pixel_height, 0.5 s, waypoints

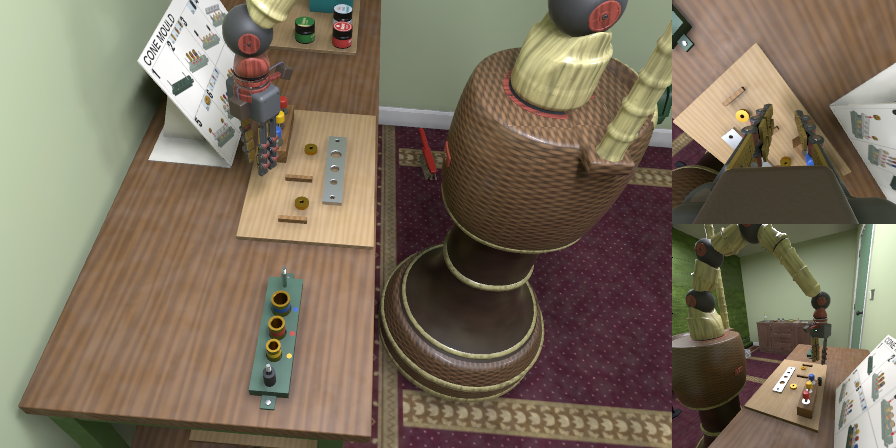R -124 726 772, -1 100 -1, -78 0 62, 35. Base. Camera 835, 4 77 64, 100 -5 0

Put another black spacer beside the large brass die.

R257143084501511500500 B500500500
